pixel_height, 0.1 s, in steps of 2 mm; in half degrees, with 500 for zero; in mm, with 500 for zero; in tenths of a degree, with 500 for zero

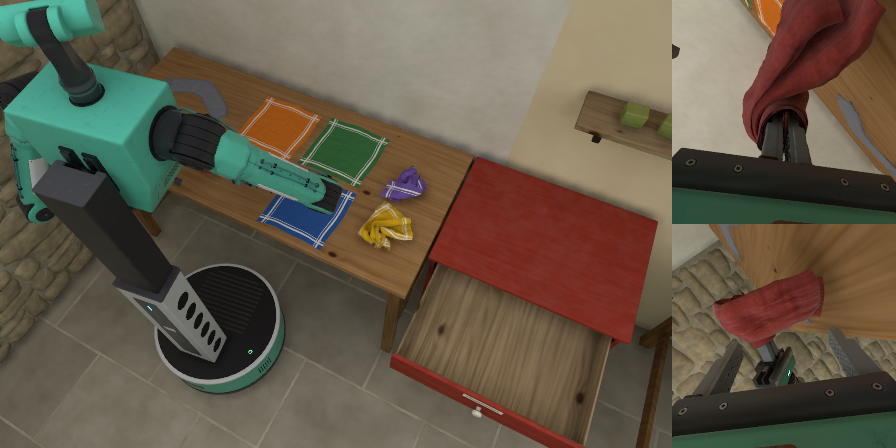R -471 1436 1151, -71 40 59, 2 84 -54, 95. L -590 1432 1239, 64 26 72, -67 64 37, 4. Base. Camera 2385, -3 85 52, 100 4 0

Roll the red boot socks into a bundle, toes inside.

R223162475 L195144477500500500496 B500500500
